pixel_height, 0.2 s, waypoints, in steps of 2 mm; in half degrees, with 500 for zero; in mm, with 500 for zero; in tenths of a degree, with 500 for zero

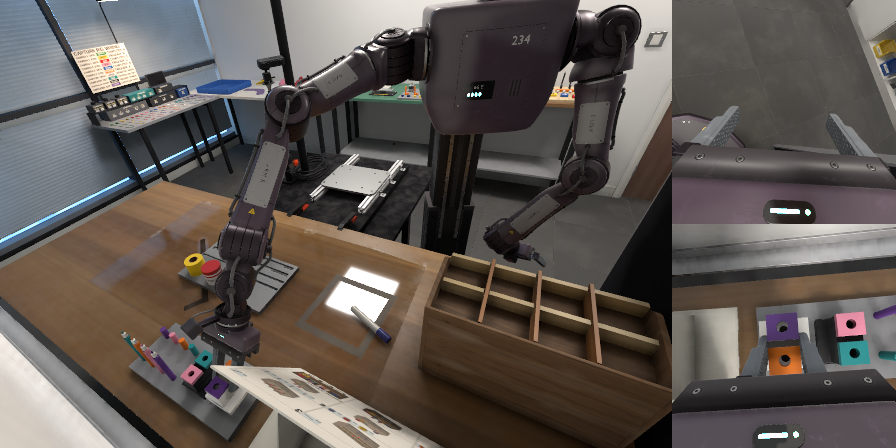R -282 594 308, -25 86 -44, -87 0 49, 36. L 621 852 833, 68 72 14, 54 -36 -77, 110. Base. Camera 1576, -6 60 80, 100 10 0

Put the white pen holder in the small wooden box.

R219365515500500500490 L525258362 B500500500
